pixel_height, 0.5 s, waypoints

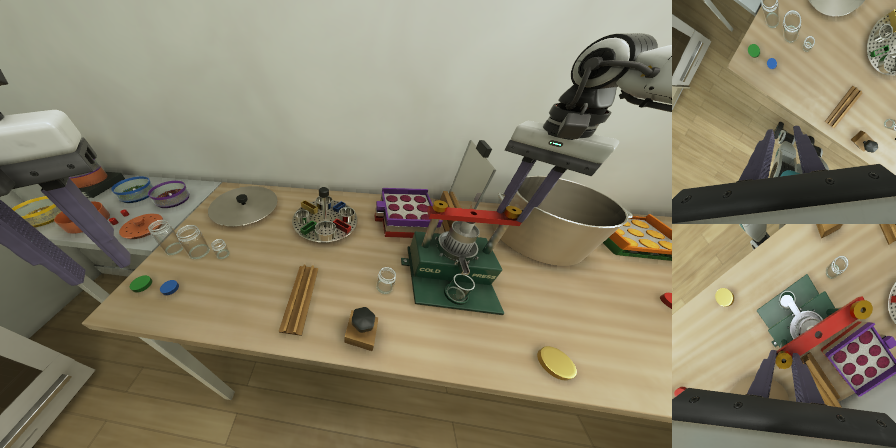R 379 295 378, 0 100 0, -63 0 77, 28. L -301 224 179, 0 100 0, 82 0 57, 36. Base. Head 0 41. Camera 501, 0 66 75, 100 0 0

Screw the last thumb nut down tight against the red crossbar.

R512210206500608500491 L096262277
